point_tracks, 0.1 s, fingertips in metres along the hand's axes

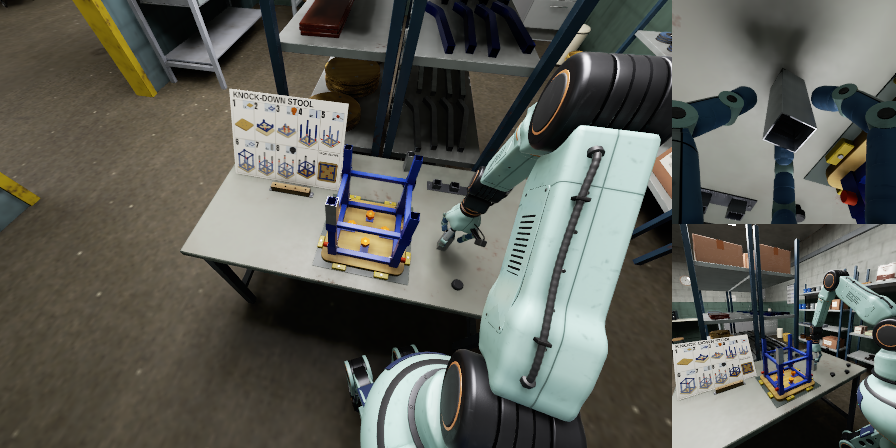R 375 42 823, 0 55 83, -95 -26 17, 50, tips 0 -33 146, 29 17 146, -28 16 146. Base. Camera 783, 0 -55 -84
0: (464.6, 214.6, 0.723)
1: (459.8, 238.6, 0.817)
2: (438.0, 232.9, 0.829)
3 thumb: (0.000, -0.033, 0.146)
4 index: (0.029, 0.017, 0.146)
5 middle: (-0.028, 0.016, 0.146)
base: (0.000, 0.000, 0.000)

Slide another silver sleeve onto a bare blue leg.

0: (459.9, 220.6, 0.748)
1: (455.8, 243.0, 0.843)
2: (434.6, 237.4, 0.854)
4 index: (0.029, 0.016, 0.146)
